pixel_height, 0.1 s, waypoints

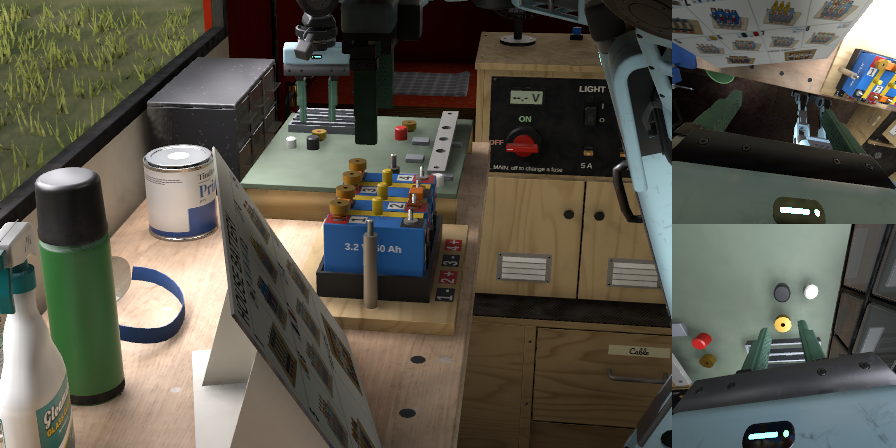R -40 561 1835, -1 100 0, -100 -1 0, 38. L 34 324 1060, 0 100 0, 17 0 99, 110. Base. Camera 669, -1 39 92, 100 2 0

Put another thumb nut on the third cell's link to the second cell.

R317120094500502500500 L374112345500500500500 B500500500
